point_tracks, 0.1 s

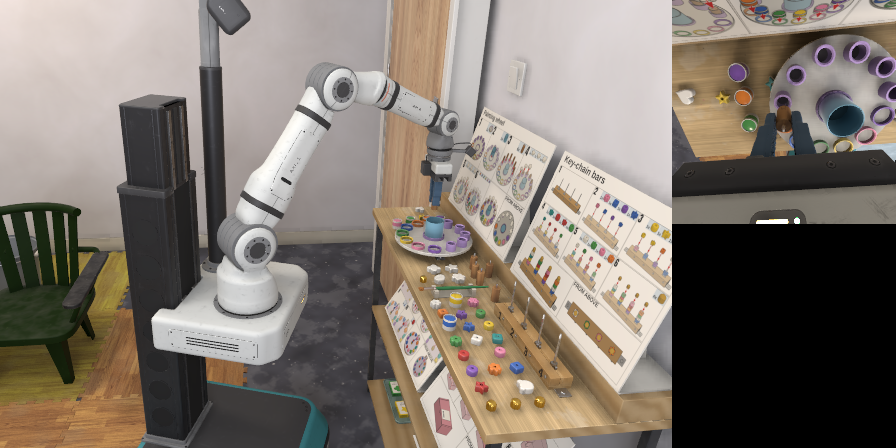R 281 -69 1515, -2 91 40, 13 40 -91, 17. Base. Camera 655, 2 -91 -41
0: (437.8, 158.1, 1.467)
1: (431.6, 196.3, 1.532)
2: (435.4, 201.0, 1.498)
base: (0.000, 0.000, 0.000)

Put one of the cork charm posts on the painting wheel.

0: (437.4, 161.8, 1.473)
1: (431.5, 200.0, 1.536)
2: (434.9, 204.2, 1.506)
